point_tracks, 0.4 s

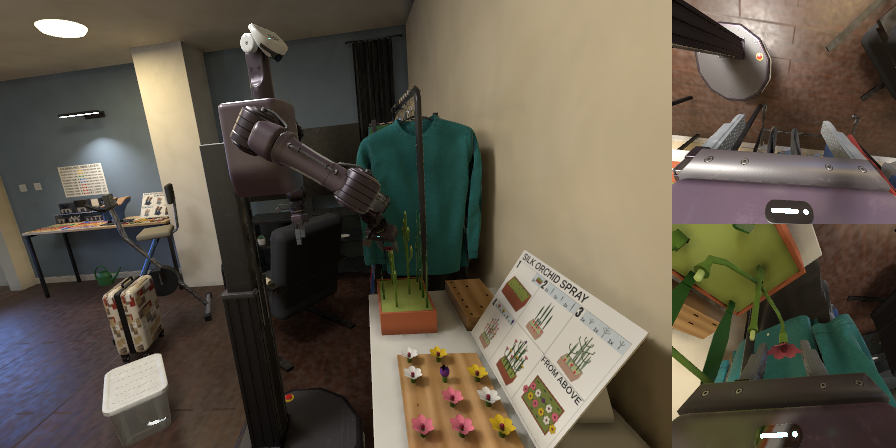R 207 94 1266, 41 65 64, -82 -5 57, 47. L -160 66 1504, 10 97 23, 4 -24 97, 110. Base. Camera 614, -10 -97 -24
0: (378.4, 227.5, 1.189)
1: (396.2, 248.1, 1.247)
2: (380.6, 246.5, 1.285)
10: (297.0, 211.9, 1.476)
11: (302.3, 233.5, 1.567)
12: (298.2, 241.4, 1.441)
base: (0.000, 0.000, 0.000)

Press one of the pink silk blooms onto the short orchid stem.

0: (378.6, 228.6, 1.190)
1: (398.2, 249.4, 1.244)
2: (379.1, 247.3, 1.291)
10: (296.9, 211.9, 1.476)
11: (302.3, 233.5, 1.567)
12: (298.1, 241.5, 1.441)
base: (0.000, 0.000, -0.001)
